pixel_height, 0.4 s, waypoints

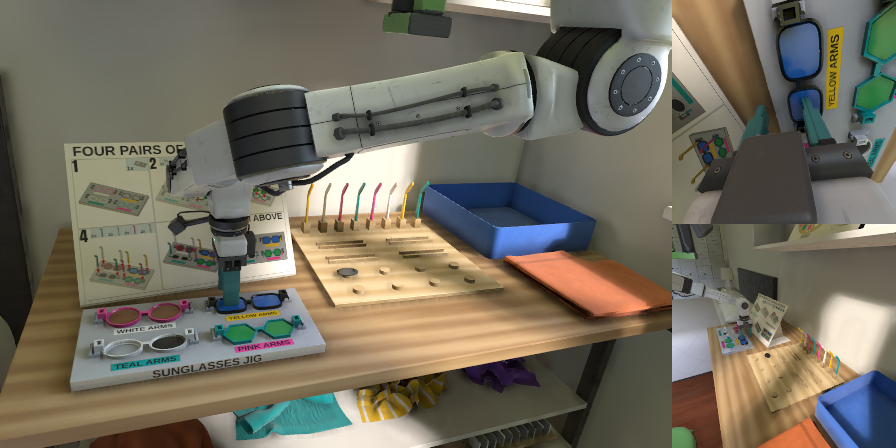R -159 471 791, 1 100 -1, 35 -1 -94, 49. Base. Camera 508, 3 37 93, 100 -9 0

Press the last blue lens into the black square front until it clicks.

R228288041500500501494 B500500500
